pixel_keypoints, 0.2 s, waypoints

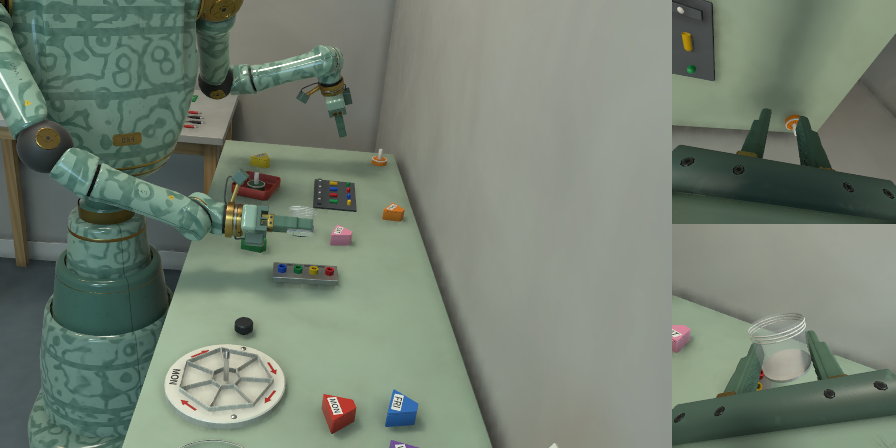R -60 5 1276, 99 9 11, 12 -15 -98, 51. L 15 -266 1838, 20 75 63, -10 -63 77, 32. Base. Camera 688, 11 -89 -44

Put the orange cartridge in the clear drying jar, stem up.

R407494500467506496470499504 L496301500 B489511487
